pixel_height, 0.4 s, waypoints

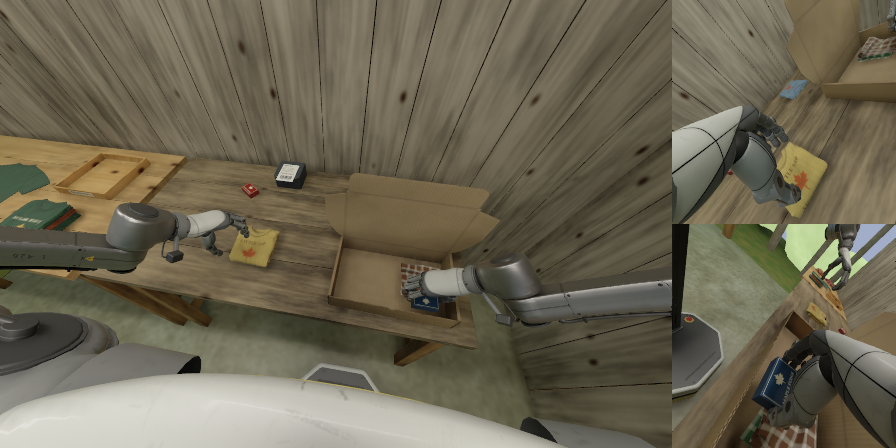R 257 633 229, 1 100 9, -98 0 19, 67, tips 12 11 134, 25 94 135, 6 94 135, -11 89 131. L -303 547 362, 6 100 7, -64 9 -77, 68, tips 12 -9 134, 25 -93 136, 7 -94 135, -12 -94 131. Base. Head 9 52. Camera 731, 0 79 62, 100 0 0

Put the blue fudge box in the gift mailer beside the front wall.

R424298094500500500485t497510500i500494500m500496500r500499500 L231242184500500500501t500500500i500501500m500500500r501500500 B500500500
